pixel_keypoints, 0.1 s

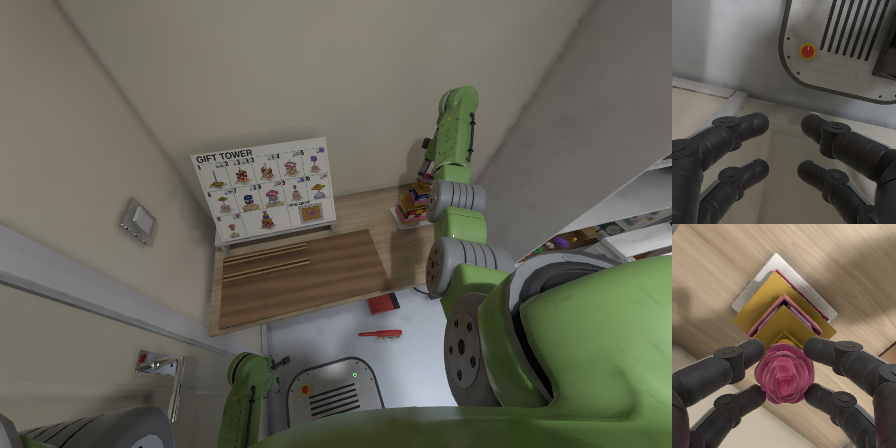R 326 -169 800, 0 60 80, -53 68 -51, 25, tips 18 -20 145, 18 21 145, -18 22 146, -18 -21 146. L -225 524 770, 0 60 80, 43 73 -54, 21, tips 18 18 146, 18 -18 147, -18 -18 147, -18 18 147. Base. Head -14 53. Camera 1621, 0 -60 -80

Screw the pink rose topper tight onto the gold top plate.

R602384503593426494586430511t500501500i500497499m500492498r499505499 L425722500436737497433714504t500500500i500500500m500500500r500500500 B500500500
